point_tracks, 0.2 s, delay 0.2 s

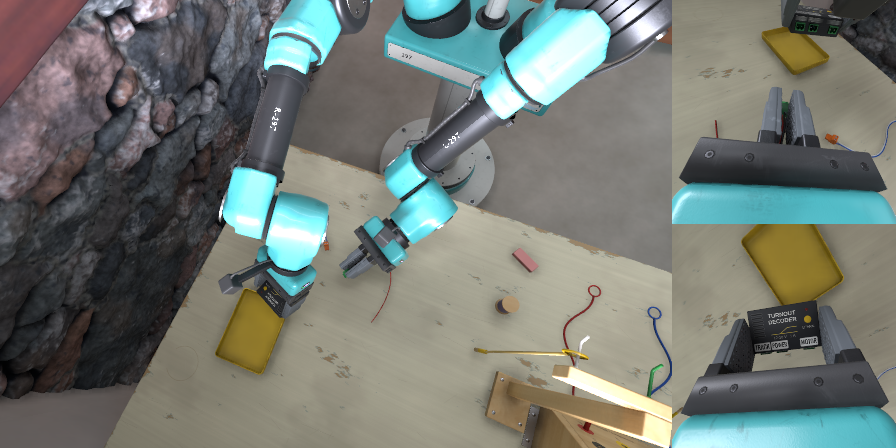R -107 126 651, -28 66 69, -69 -64 33, 69. L 28 86 687, -77 62 13, -55 -75 37, 9. Camera 772, -8 -33 -94
0: (289.2, 251.9, 0.568)
1: (292.6, 309.2, 0.636)
2: (261.4, 274.9, 0.665)
10: (398.9, 229.2, 0.672)
11: (345.5, 261.6, 0.692)
12: (354.0, 273.7, 0.681)

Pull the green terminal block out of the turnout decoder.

0: (269.5, 266.0, 0.614)
1: (266.5, 318.8, 0.675)
2: (241.0, 292.0, 0.697)
10: (403.8, 247.4, 0.652)
11: (354.9, 278.2, 0.705)
12: (360.2, 286.8, 0.698)
